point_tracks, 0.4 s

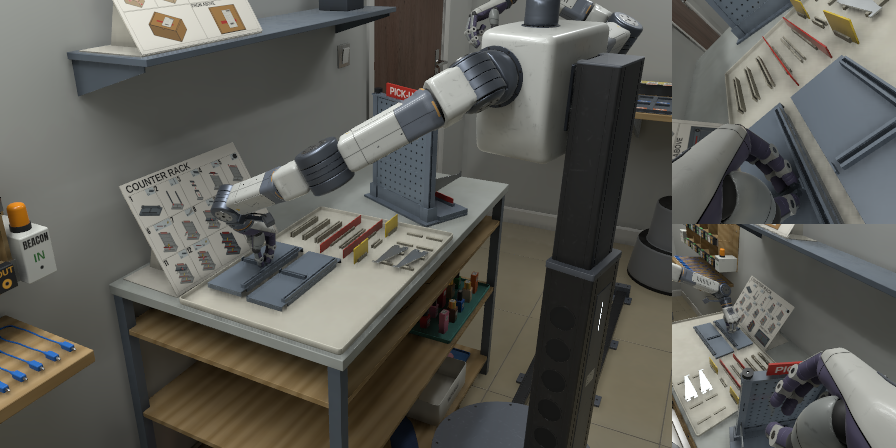R 420 -521 1855, -6 100 0, -100 -6 -4, 13, tips 15 33 124, 24 61 125, 7 61 125, -10 40 66, -22 39 59. L -188 96 1669, -1 91 41, -50 36 -79, 6, tips 14 -38 124, 21 -58 125, 7 -59 125, -9 -41 57, -21 -41 52. Base. Camera 791, -2 -92 -40
0: (483.5, 0.1, 1.855)
1: (486.8, 42.1, 1.855)
2: (475.5, 41.3, 1.854)
3: (0.015, 0.033, 0.124)
4: (0.024, 0.061, 0.125)
5: (0.007, 0.061, 0.125)
6: (-0.010, 0.040, 0.066)
7: (-0.022, 0.039, 0.059)
10: (260.4, 217.6, 1.619)
11: (259.5, 261.9, 1.659)
12: (265.3, 258.0, 1.679)
13: (0.014, -0.038, 0.124)
14: (0.021, -0.058, 0.125)
15: (0.007, -0.059, 0.125)
16: (-0.009, -0.041, 0.057)
17: (-0.021, -0.041, 0.052)
base: (0.000, 0.000, 0.000)

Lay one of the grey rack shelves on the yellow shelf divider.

0: (483.9, 0.1, 1.855)
1: (487.2, 42.1, 1.855)
2: (475.7, 41.3, 1.854)
3: (0.015, 0.032, 0.124)
7: (-0.021, 0.039, 0.059)
10: (259.9, 211.0, 1.611)
11: (259.5, 255.2, 1.653)
12: (264.1, 252.2, 1.669)
13: (0.020, -0.071, 0.107)
14: (0.020, -0.041, 0.118)
15: (0.005, -0.043, 0.117)
16: (-0.010, -0.043, 0.056)
